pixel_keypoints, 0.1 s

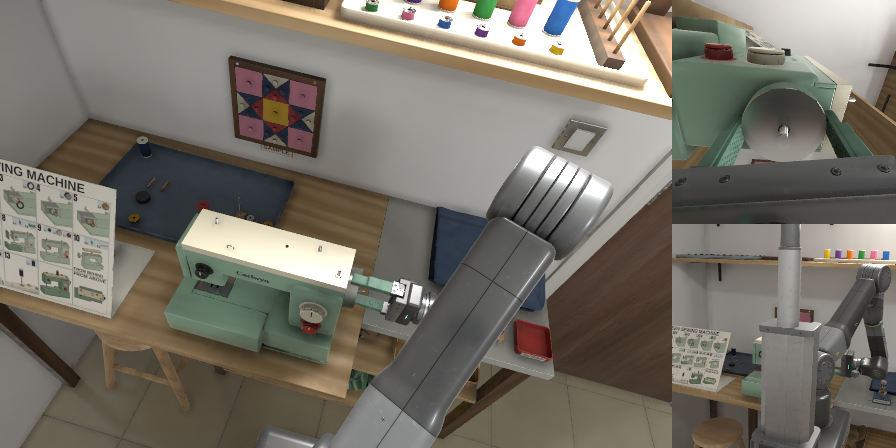R 37 126 798, -96 -27 7, 8 -50 -87, 83. Base. Camera 892, 12 -63 -77

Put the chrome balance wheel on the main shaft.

R578622499515611507523578491 B500500500
